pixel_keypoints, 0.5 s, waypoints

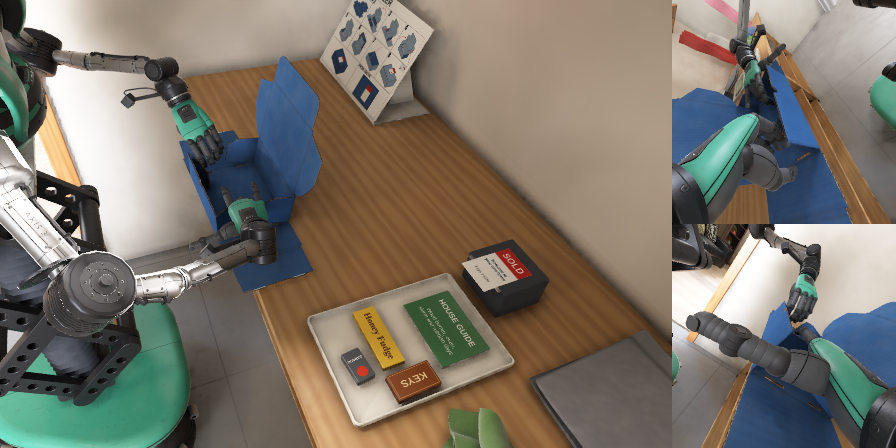R -216 12 1146, -16 34 93, -33 -90 27, 87, tips 123 11 37, 27 142 98, -2 83 126, -12 69 119, -38 128 78. L -327 -164 1248, 17 63 76, -51 -60 62, 30, tips 15 -25 125, 21 -68 126, 4 -71 126, -13 -70 122, -27 -72 109. Base. Camera 1573, 5 -72 -69

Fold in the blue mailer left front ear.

R405485513410544510399490510t500500501i500501499m500493501r500500501l497492509 L347347488361396490369414487t500500501i499499500m500501500r500500500l500501500 B500500500
